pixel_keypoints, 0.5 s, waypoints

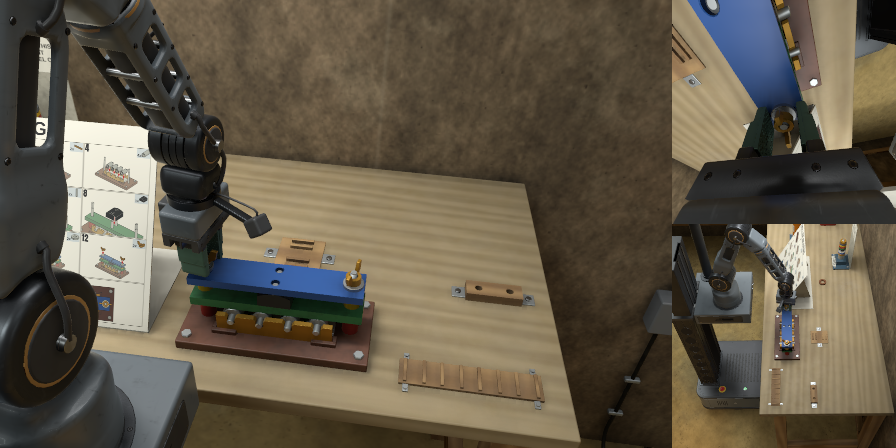R -189 47 838, -3 80 60, -30 56 -77, 31. Base. Camera 1522, 3 -80 -60

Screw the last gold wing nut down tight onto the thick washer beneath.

R356442500372538491360559509 B500500500
